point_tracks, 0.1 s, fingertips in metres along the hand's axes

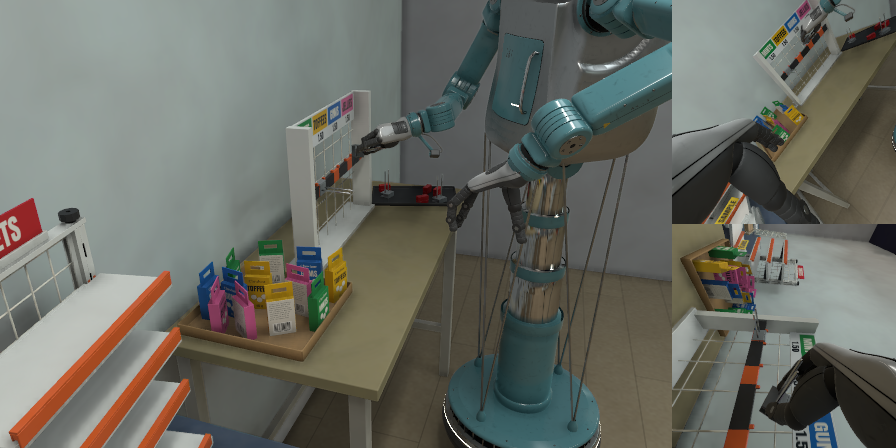R 73 -198 1525, -72 37 59, -64 -1 -77, 11, tips 16 28 124, 15 63 125, 7 45 62. L 266 10 989, 3 91 40, 81 21 -54, 96, tips 15 12 123, 21 -106 124, 4 -106 125. Base. Camera 703, -4 -91 -40
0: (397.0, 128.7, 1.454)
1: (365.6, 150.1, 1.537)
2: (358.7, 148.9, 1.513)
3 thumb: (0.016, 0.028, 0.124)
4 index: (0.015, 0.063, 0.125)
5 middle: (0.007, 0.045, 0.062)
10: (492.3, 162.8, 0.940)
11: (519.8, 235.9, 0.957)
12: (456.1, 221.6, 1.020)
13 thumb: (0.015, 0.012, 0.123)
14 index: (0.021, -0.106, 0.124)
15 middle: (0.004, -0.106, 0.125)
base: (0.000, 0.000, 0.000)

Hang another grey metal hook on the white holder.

0: (396.2, 133.7, 1.444)
1: (360.3, 151.4, 1.518)
2: (356.5, 151.4, 1.501)
3 thumb: (0.016, 0.038, 0.122)
4 index: (0.017, 0.050, 0.121)
